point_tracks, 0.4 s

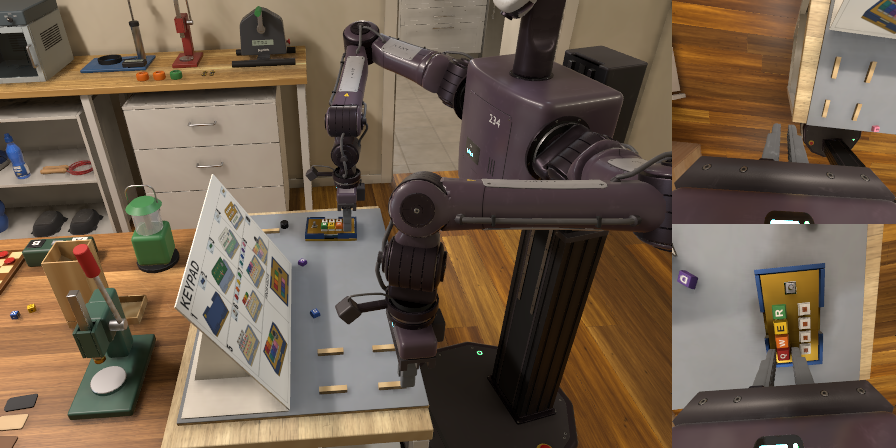R 30 -1 1353, 3 83 56, 2 -56 83, 22. L 103 220 762, 3 83 56, -9 -55 83, 10. Base. Camera 800, -3 -83 -56
0: (345.7, 182.3, 1.286)
1: (346.4, 227.0, 1.336)
2: (346.4, 218.1, 1.371)
10: (409.8, 312.9, 0.695)
11: (403.4, 365.1, 0.774)
12: (407.5, 381.0, 0.749)
base: (0.000, 0.000, 0.000)

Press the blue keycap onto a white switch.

0: (343.8, 177.0, 1.261)
1: (344.9, 223.2, 1.309)
2: (344.4, 213.4, 1.347)
10: (409.9, 312.5, 0.695)
11: (403.5, 364.7, 0.774)
12: (407.6, 380.7, 0.750)
